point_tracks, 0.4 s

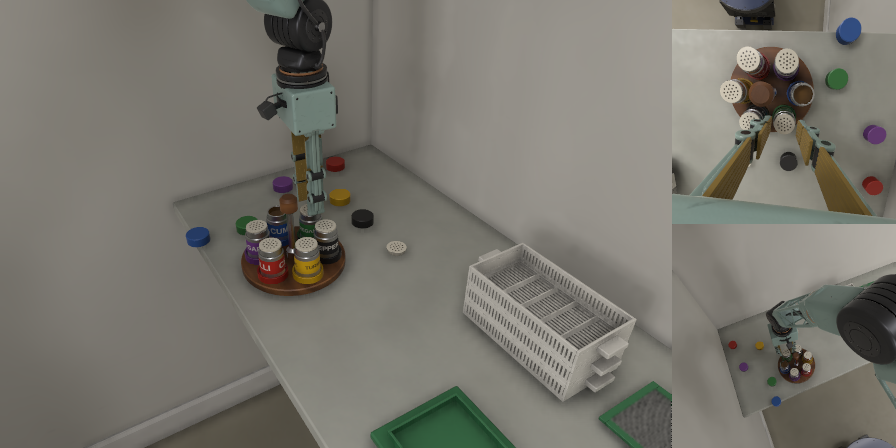R -52 -56 1090, 3 82 57, -39 -51 76, 49. Camera 694, -3 -82 -57
0: (305.3, 140.7, 1.022)
1: (315.2, 203.3, 1.063)
2: (303.0, 187.0, 1.116)

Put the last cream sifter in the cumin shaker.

0: (324.6, 125.7, 0.998)
1: (331.4, 192.5, 1.033)
2: (323.2, 172.2, 1.099)
